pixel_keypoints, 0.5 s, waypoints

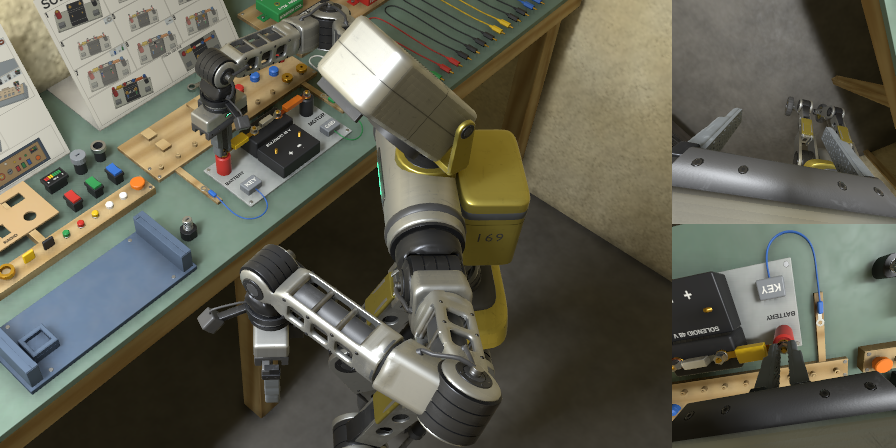R -232 -157 1878, -4 65 76, -63 57 -52, 12. L -94 199 1350, -4 64 76, -5 -77 64, 110. Base. Camera 2279, 4 -64 -76

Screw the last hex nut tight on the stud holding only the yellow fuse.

R383319500391386495382383505 L434631500 B500500500
